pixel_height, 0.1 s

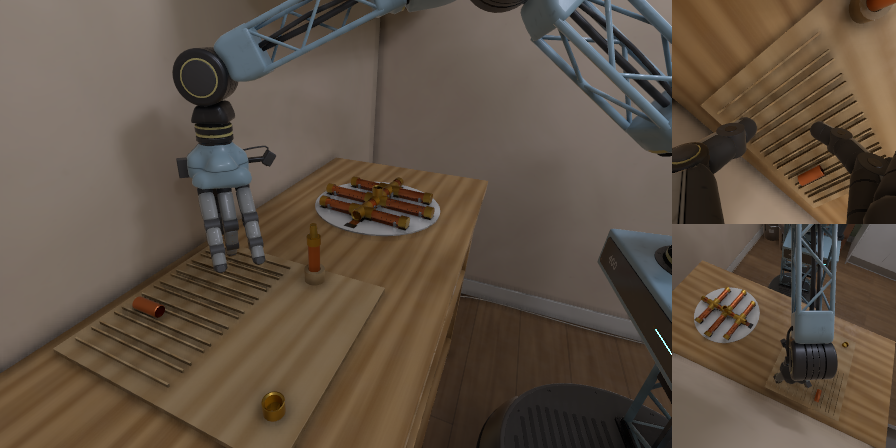R -204 345 608, -2 100 -3, 42 -2 -91, 62, tips 0 -44 175, 30 124 157, 0 41 178, -30 124 157. Base. Camera 437, 0 47 88, 100 -1 0

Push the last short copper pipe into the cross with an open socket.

R196246091501471500501t500500500i500500500m500500500r500499501 B500500500
